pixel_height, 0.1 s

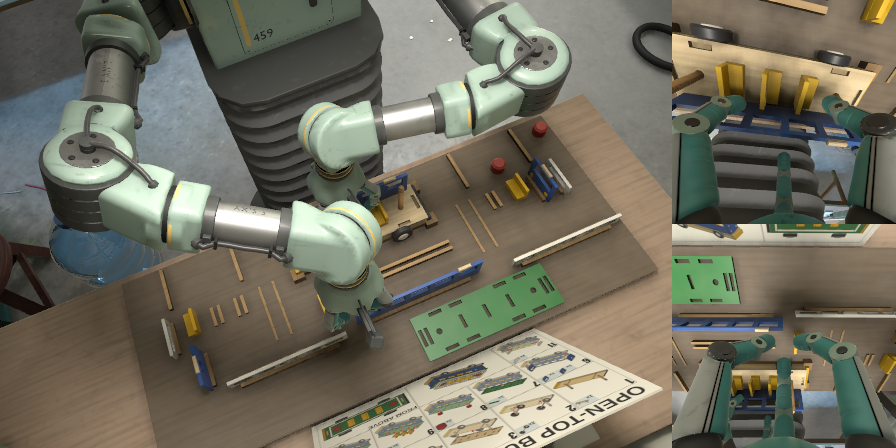R -44 765 236, 0 100 0, -99 0 13, 26, tips 0 -21 146, 18 11 146, -18 11 147. L -72 815 439, -5 100 7, -47 3 -88, 96, tips 0 56 147, 48 -28 146, -48 -28 147. Base. Camera 914, -8 89 44, 100 9 0

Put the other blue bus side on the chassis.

R352304150500500500501t500500500i501500500m500500500 L339195133500497500501t500500500i500500500m500500500 B500500500
